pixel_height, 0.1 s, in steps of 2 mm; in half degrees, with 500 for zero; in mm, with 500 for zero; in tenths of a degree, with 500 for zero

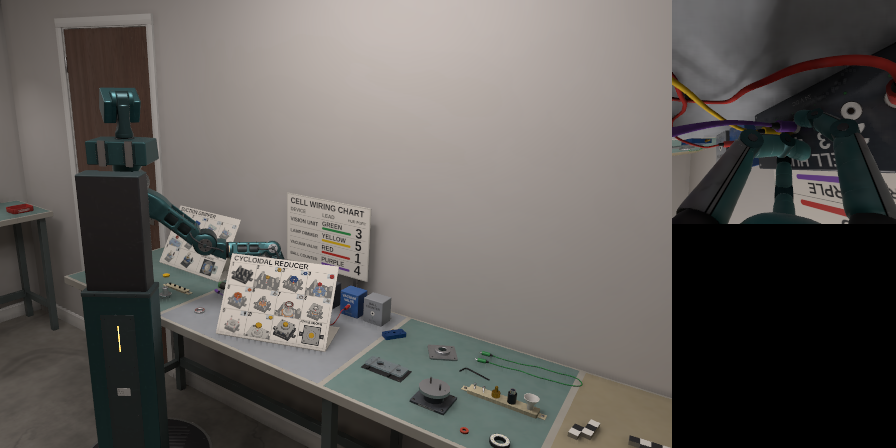R -91 895 2042, 70 68 24, 19 -49 85, 27, tips 0 22 125, 20 11 153, -18 11 153. Base. Camera 1805, 1 28 96, 100 -3 0

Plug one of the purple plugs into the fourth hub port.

R307294455500500500499t500500500i499500499m501499500 B500500500
